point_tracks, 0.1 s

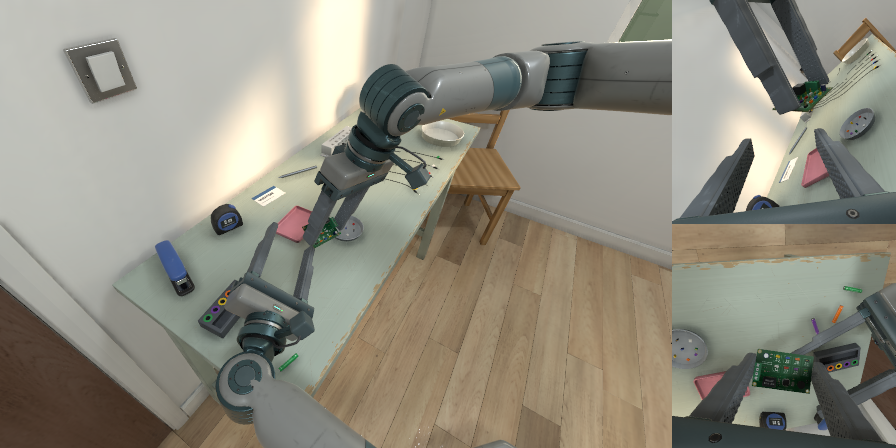R -19 9 583, -37 66 66, -65 33 -68, 69. L -85 35 594, 11 -69 72, 75 53 39, 75. Camera 1390, 3 -72 -69
0: (350.5, 179.5, 0.503)
1: (340.1, 220.3, 0.613)
2: (307.6, 236.5, 0.552)
10: (273.8, 295.6, 0.508)
11: (309.4, 253.7, 0.612)
12: (268.7, 228.2, 0.575)

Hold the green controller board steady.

0: (342.7, 178.3, 0.481)
1: (324.3, 215.8, 0.591)
2: (307.7, 242.0, 0.532)
10: (274.0, 294.3, 0.508)
11: (309.5, 252.8, 0.613)
12: (268.8, 227.2, 0.576)
